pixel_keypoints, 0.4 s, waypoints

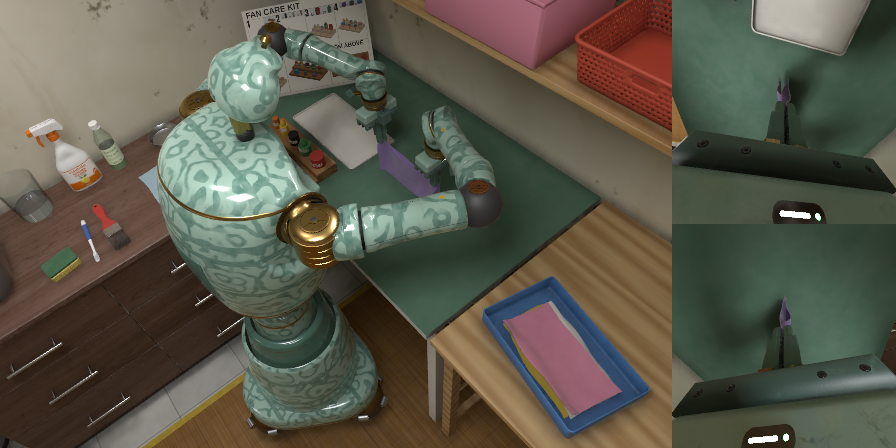R 263 -114 1433, 10 55 83, -80 54 -26, 3. L 131 -246 1560, 20 65 74, 80 -54 26, 3. Base. Camera 1237, -14 -60 -79

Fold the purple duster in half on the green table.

R596398504599438505590446503 L535329504545374504537382503 B500500500
